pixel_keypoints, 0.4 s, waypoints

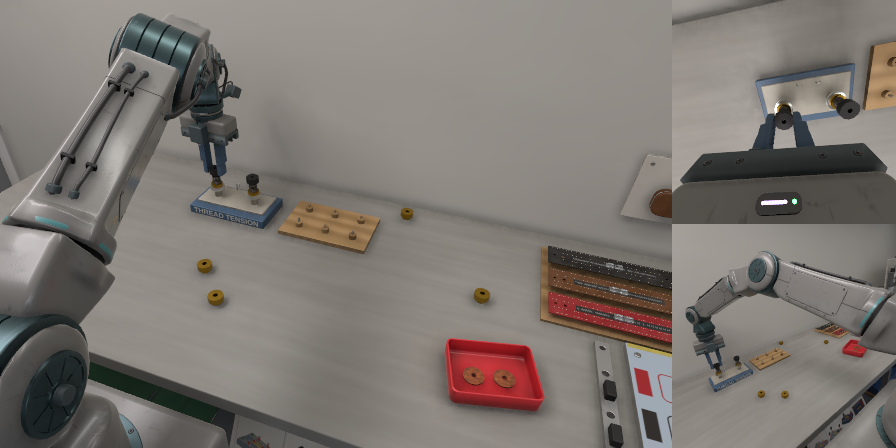R -263 -122 1046, -2 82 58, 91 25 -33, 24. Base. Camera 1435, 3 -81 -58

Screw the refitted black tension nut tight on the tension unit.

R371337500377410506381421494 B500500500
